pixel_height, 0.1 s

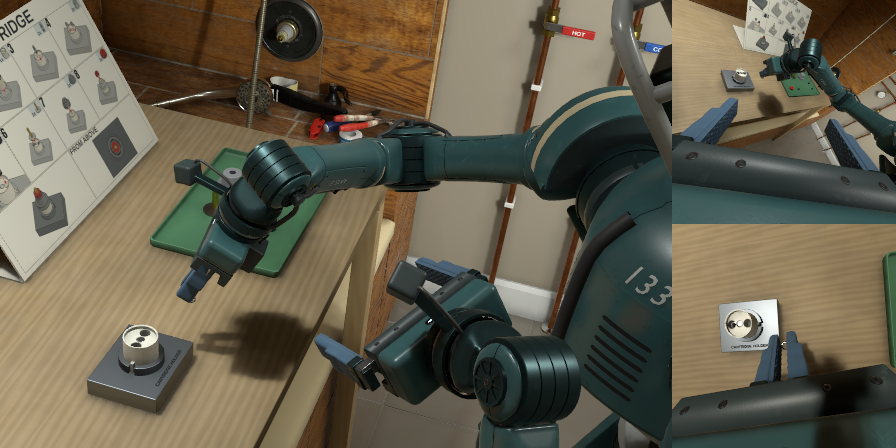R -111 769 949, -47 88 8, 16 -1 99, 9. L 91 567 687, -44 39 81, 74 -35 57, 110. Base. Camera 870, 5 57 82, 100 -9 0

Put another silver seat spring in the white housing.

R172307098500498500499 L379307303500500500500 B500500500
